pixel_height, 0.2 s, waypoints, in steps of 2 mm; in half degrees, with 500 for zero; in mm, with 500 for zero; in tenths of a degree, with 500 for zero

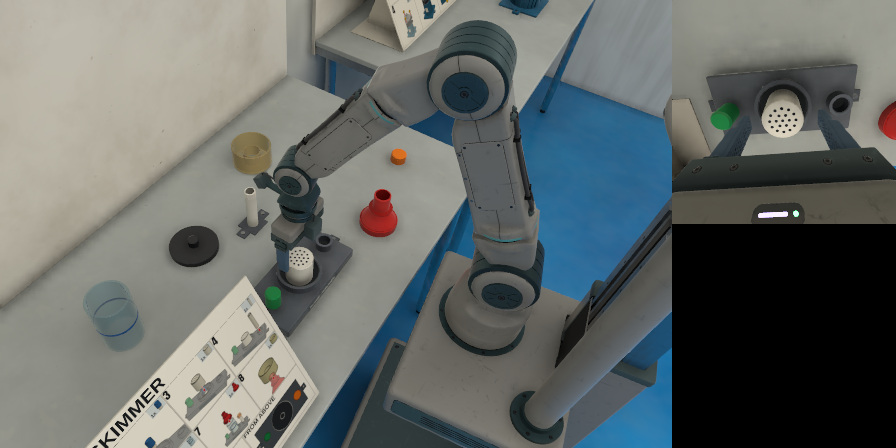R -29 873 655, -1 100 0, 53 0 85, 85. Base. Camera 1739, 4 77 64, 100 -6 0

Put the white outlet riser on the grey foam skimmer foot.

R282224453499490499500 B500500500
